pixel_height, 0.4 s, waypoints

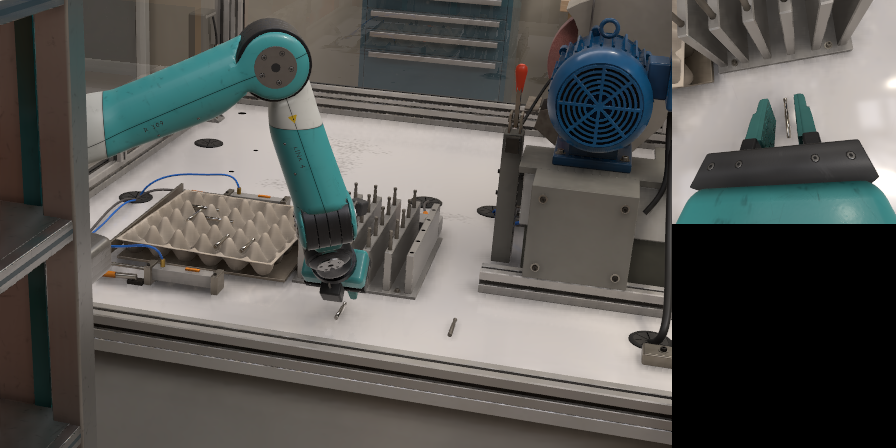R 45 717 1633, 17 66 73, 97 0 -23, 26. Camera 756, 2 35 94, 100 -5 0

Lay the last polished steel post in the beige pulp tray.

R343297013500501500500
